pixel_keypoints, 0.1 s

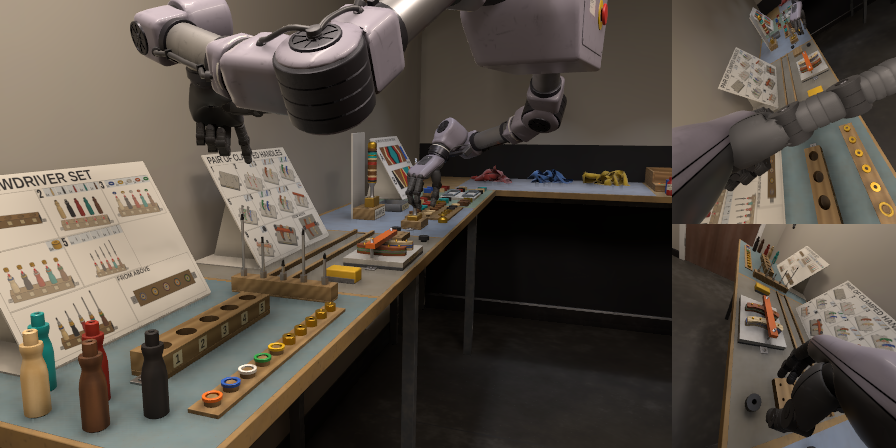R 255 -60 1660, 0 98 18, -84 10 -54, 42, tips 15 18 124, 23 75 126, 5 76 125, -11 40 66, -27 37 60. L -170 -89 920, 0 100 0, -2 0 -100, 76, tips 122 -1 32, 30 -143 97, 5 -40 64, -11 -38 59, -27 -36 55. Base. Camera 1196, 0 -98 -18

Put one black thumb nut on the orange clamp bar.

R588414496595475498579478495t500500500i500500500r500500500l500500500 L392302500t500500500i500500500m500500501r500501500l500501501
